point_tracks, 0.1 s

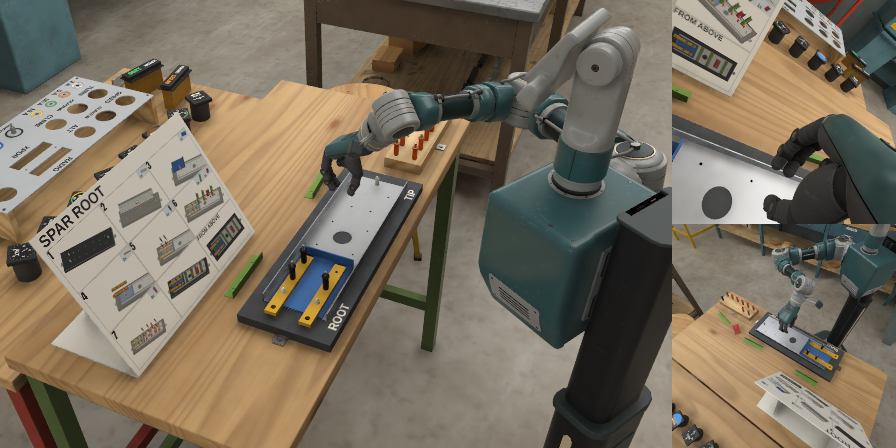R 14 -76 1460, 0 77 64, -81 -37 45, 24, tips 15 27 125, 24 66 125, 7 67 125, -10 41 66, -21 39 60. Base. Camera 1013, 0 -77 -64
0: (342.1, 134.7, 1.383)
1: (350.8, 189.0, 1.450)
2: (332.7, 181.4, 1.470)
3: (0.015, 0.027, 0.125)
4: (0.024, 0.066, 0.125)
5: (0.007, 0.067, 0.125)
6: (-0.010, 0.041, 0.066)
7: (-0.021, 0.039, 0.060)
base: (0.000, 0.000, 0.000)

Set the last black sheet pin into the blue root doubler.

0: (353.9, 122.4, 1.423)
1: (361.2, 176.0, 1.489)
2: (344.6, 167.8, 1.511)
3: (0.015, 0.027, 0.124)
4: (0.024, 0.067, 0.126)
5: (0.007, 0.067, 0.126)
6: (-0.010, 0.041, 0.065)
